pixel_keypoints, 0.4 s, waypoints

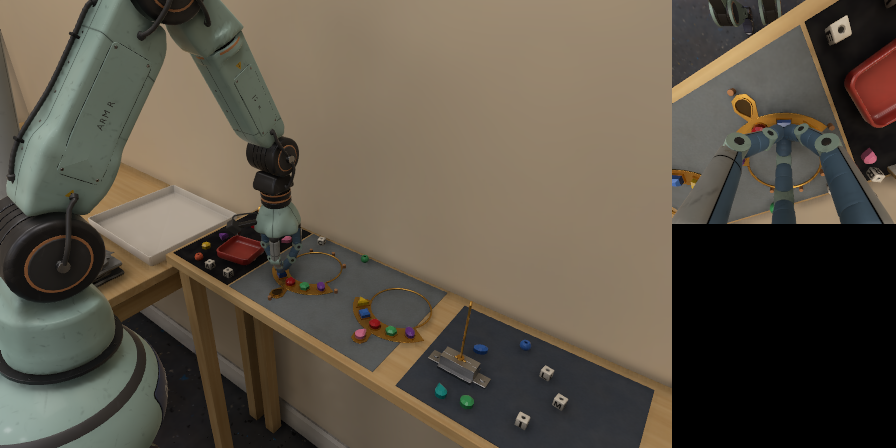R -117 86 992, 0 86 51, 11 -50 86, 0, tips 0 -8 147, 7 4 147, -6 3 147. Camera 608, 0 -86 -50

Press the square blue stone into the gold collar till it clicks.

R441493508444569507446561507t500505498i494496497m507496497
